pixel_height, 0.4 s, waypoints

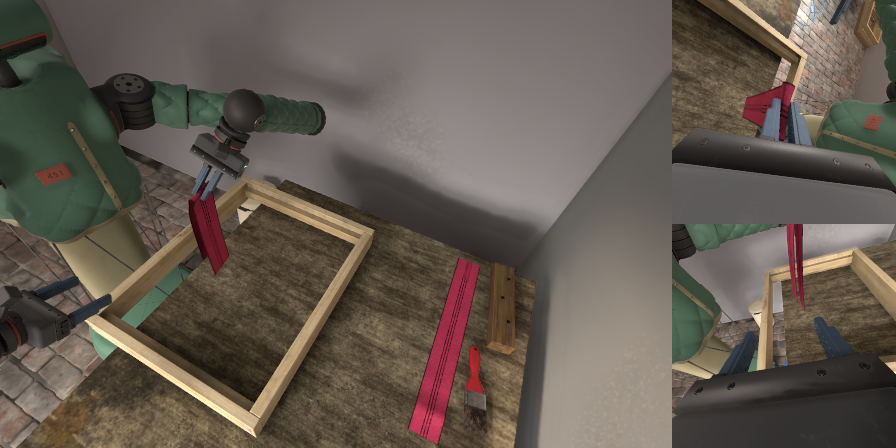R -449 625 367, 39 40 83, 90 0 -43, 80. L -268 545 586, -49 78 -39, -87 -40 30, 12. Camera 890, 5 73 68, 100 -7 0

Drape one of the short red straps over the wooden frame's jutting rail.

R087291265 L170184333498527509494
